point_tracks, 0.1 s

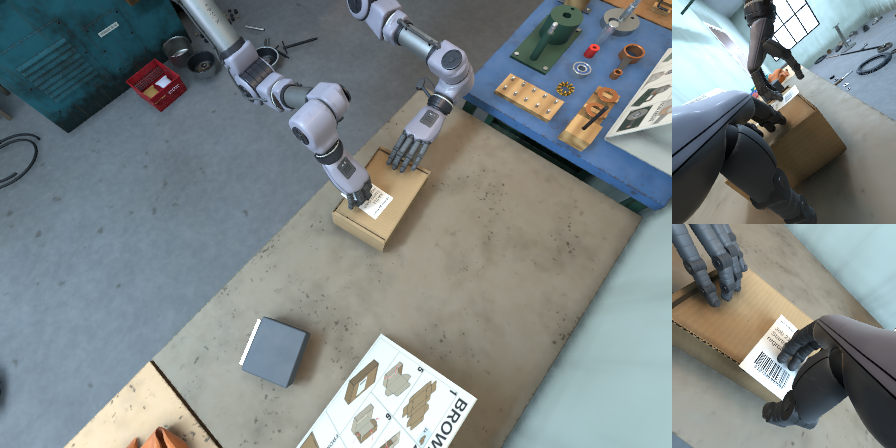R 37 -96 792, -5 29 95, 83 55 -13, 50, tips 15 14 125, 23 80 125, 5 79 125, -14 80 122, -35 80 110. L 188 -193 854, -20 63 75, 61 -52 60, 96, tips 15 12 123, 26 -106 124, 5 -107 125, -16 -106 122, -40 -102 103. Base. Camera 802, -5 -35 -93
0: (354.4, 163.5, 0.678)
1: (338.1, 178.5, 0.797)
2: (360.7, 193.1, 0.788)
3: (0.015, 0.014, 0.125)
4: (0.023, 0.080, 0.125)
5: (0.005, 0.079, 0.125)
6: (-0.014, 0.080, 0.122)
7: (-0.035, 0.080, 0.110)
10: (420.3, 115.1, 0.763)
11: (412.0, 145.8, 0.888)
12: (392.2, 162.0, 0.819)
13: (0.015, 0.012, 0.123)
14: (0.026, -0.106, 0.124)
15: (0.005, -0.107, 0.125)
16: (-0.016, -0.106, 0.122)
17: (-0.040, -0.102, 0.103)
base: (0.000, 0.000, 0.000)

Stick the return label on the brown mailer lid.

0: (353.4, 158.5, 0.685)
1: (337.0, 173.9, 0.804)
2: (359.4, 188.3, 0.796)
4: (0.024, 0.079, 0.125)
5: (0.005, 0.080, 0.125)
10: (418.6, 117.5, 0.769)
11: (410.4, 146.8, 0.893)
12: (391.8, 163.1, 0.831)
14: (0.026, -0.105, 0.125)
15: (0.005, -0.093, 0.128)
16: (-0.016, -0.106, 0.121)
17: (-0.039, -0.102, 0.104)
